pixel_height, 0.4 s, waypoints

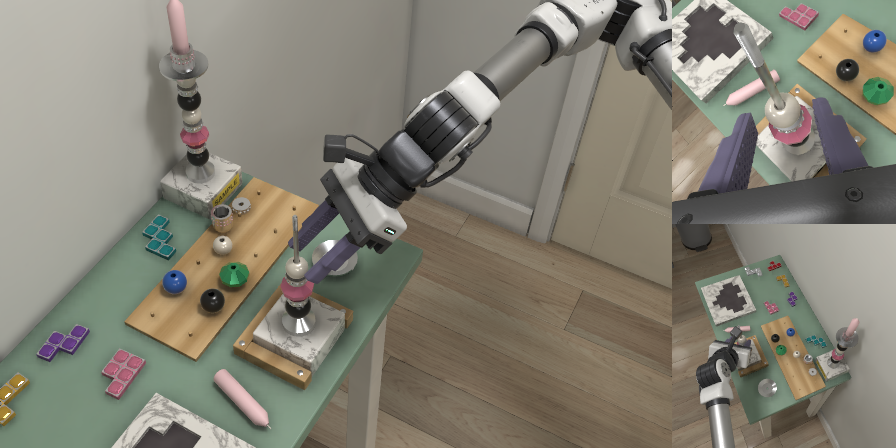R -26 807 658, -67 68 -29, -40 0 92, 44. Camera 977, 1 75 66, 100 -1 0

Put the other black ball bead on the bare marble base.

R317225182500498500500
